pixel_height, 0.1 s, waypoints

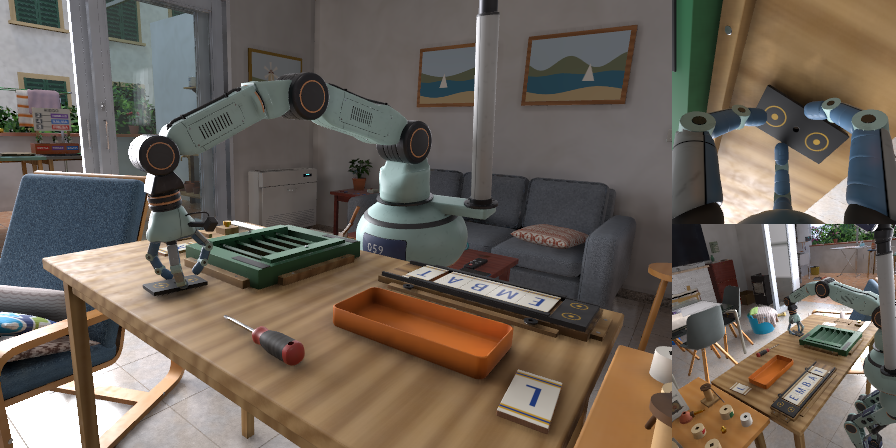R -303 299 833, 12 99 12, -71 17 -69, 51, tips 0 -29 137, 32 15 140, -32 15 139. Base. Camera 319, 1 21 98, 100 -3 0

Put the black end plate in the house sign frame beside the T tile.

R182270035500499500485t500500500i492499498m508499498 B500499500
